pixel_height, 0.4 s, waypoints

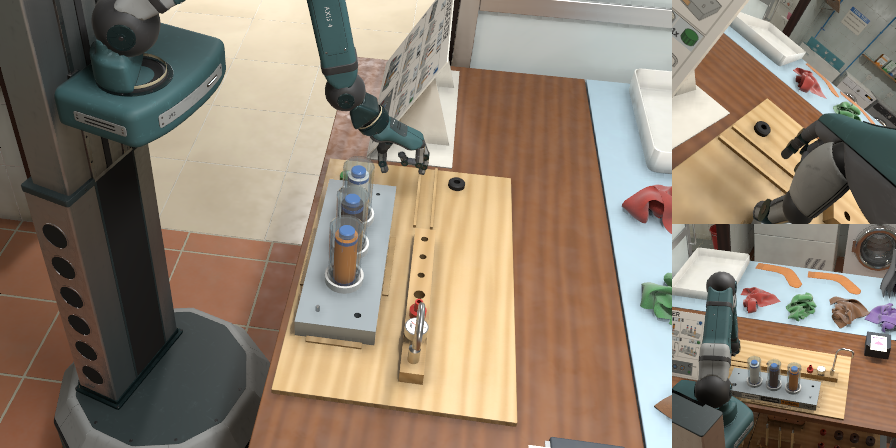R 166 1011 1321, 6 99 11, 99 -5 -11, 40, tips 15 9 124, 15 85 126, 6 43 74. Base. Camera 1096, 2 66 75, 100 -3 0

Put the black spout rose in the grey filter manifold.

R458167062500495505499t500500500i500500500m500500500 B500500500
